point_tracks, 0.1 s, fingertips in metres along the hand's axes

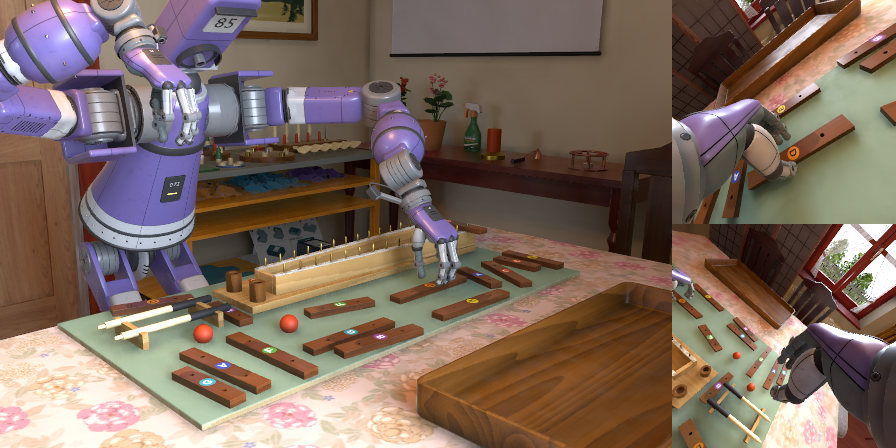R -259 -142 1085, 0 97 23, 80 14 -59, 36, tips 15 21 124, 24 72 125, 6 72 125, -10 40 67. L 189 101 1344, 0 97 23, -67 -18 72, 36, tips 15 -21 124, 24 -72 126, 7 -73 126, -10 -40 66. Base. Camera 448, 0 -97 -23
0: (168.6, 56.7, 1.057)
1: (161.2, 133.1, 1.101)
2: (184.2, 135.4, 1.068)
3 thumb: (0.015, 0.021, 0.124)
4 index: (0.024, 0.072, 0.125)
5 middle: (0.006, 0.072, 0.125)
6 ring: (-0.010, 0.040, 0.067)
10: (433.2, 214.7, 1.316)
11: (420.1, 270.7, 1.365)
12: (442.0, 277.3, 1.324)
13 thumb: (0.015, -0.021, 0.124)
14 index: (0.024, -0.072, 0.126)
15 middle: (0.007, -0.073, 0.126)
16 ring: (-0.010, -0.040, 0.066)
base: (0.000, 0.000, 0.000)

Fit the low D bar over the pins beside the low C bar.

0: (168.6, 56.7, 1.057)
1: (161.1, 133.1, 1.101)
2: (184.3, 135.4, 1.068)
4 index: (0.024, 0.073, 0.125)
10: (433.0, 219.7, 1.319)
11: (420.0, 275.5, 1.367)
12: (441.8, 282.2, 1.326)
15 middle: (0.007, -0.072, 0.126)
